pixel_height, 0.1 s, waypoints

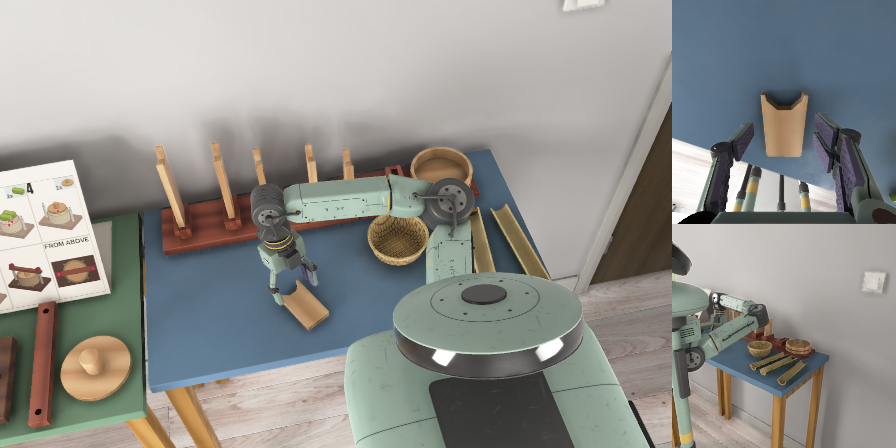R -153 1288 830, 13 98 -16, 77 0 64, 75. Base. Camera 1341, -4 79 61, 100 5 0

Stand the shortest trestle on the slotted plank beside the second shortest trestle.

R294288045 B499500500
